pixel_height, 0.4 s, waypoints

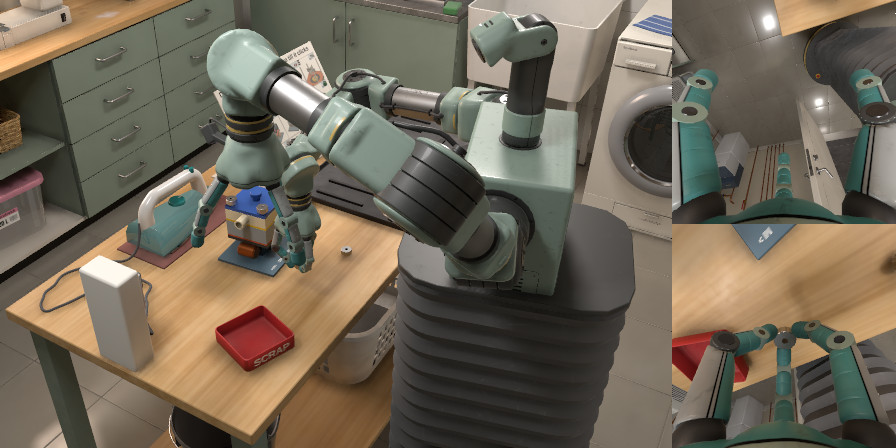R -82 974 1260, 0 100 0, 100 0 -4, 20, tips 0 -17 146, 17 8 147, -15 9 146. L -108 584 828, 0 100 0, 28 0 96, 142, tips 0 82 147, 71 -41 147, -71 -41 147. Base. Camera 1060, 0 57 82, 100 0 0

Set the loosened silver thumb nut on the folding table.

R304290020500522501485t501509496i488491494m507496496 L257229476500500500500 B500500500
